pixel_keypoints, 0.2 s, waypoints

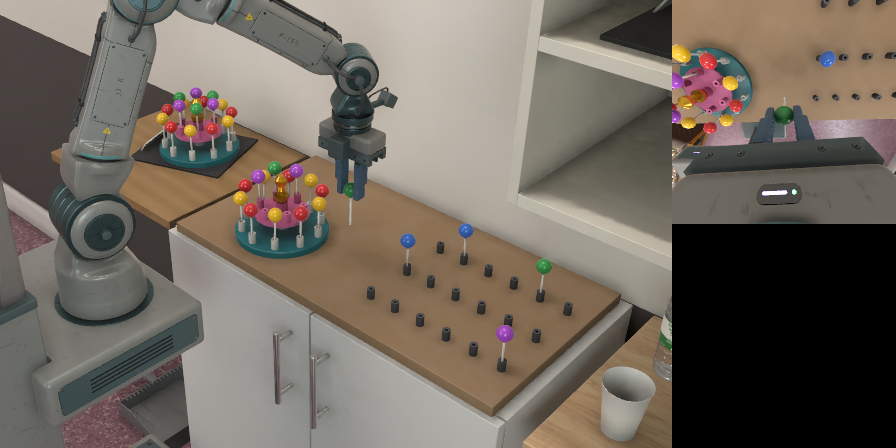R 26 -61 1571, -1 84 54, 77 36 -54, 26. Base. Camera 976, 1 -85 -53

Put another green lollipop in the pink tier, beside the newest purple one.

R496329521487413519504424522 B500500500
